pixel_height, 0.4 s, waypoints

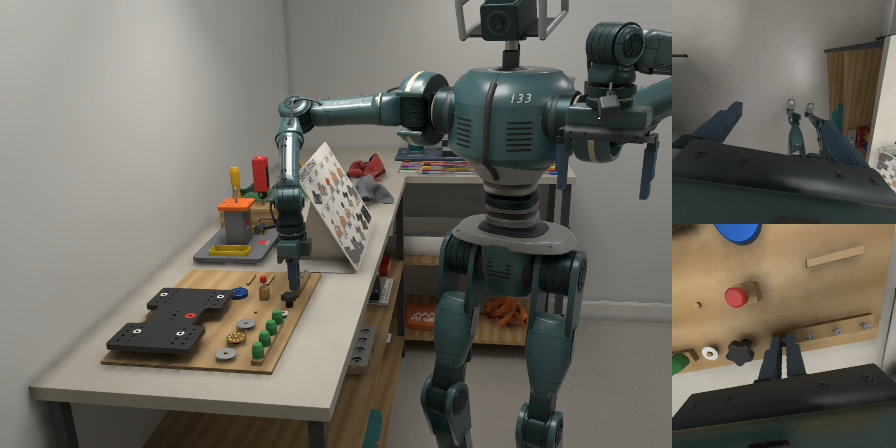R -127 633 1439, 0 100 0, 17 0 99, 8. L 394 282 963, 0 100 0, -81 0 58, 110. Base. Camera 673, -1 32 95, 100 4 0

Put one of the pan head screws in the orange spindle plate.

R273226151500500500492 L601185392 B500500500
